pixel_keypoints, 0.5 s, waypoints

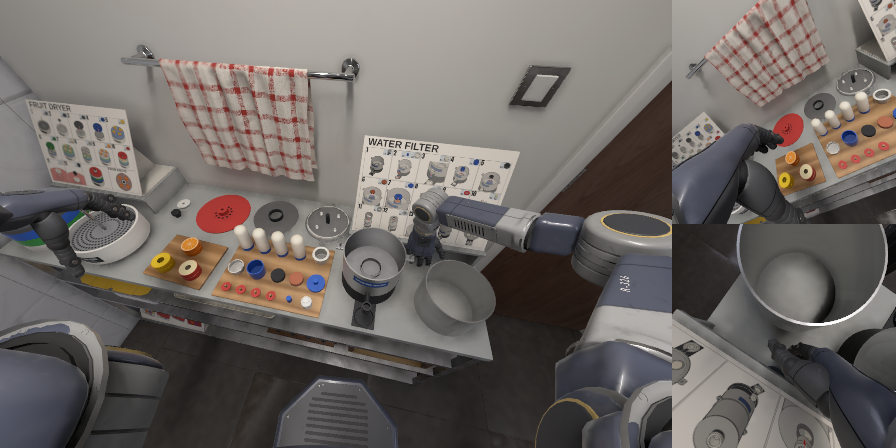R 293 55 760, 29 -8 96, -8 99 10, 23, tips 69 88 86, 31 121 115, 5 131 121, -20 123 116, -44 103 100. L -407 28 402, 0 64 77, -9 76 -64, 96, tips 15 12 123, 21 -106 124, 4 -106 125, -13 -107 122, -28 -104 102. Base. Head 5 50. Camera 1506, 0 -64 -77

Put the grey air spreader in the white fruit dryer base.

R591540503592507482588528501t500500500i500500500m500501500r500500500 L199444499241566500290486500 B500500500 E501499
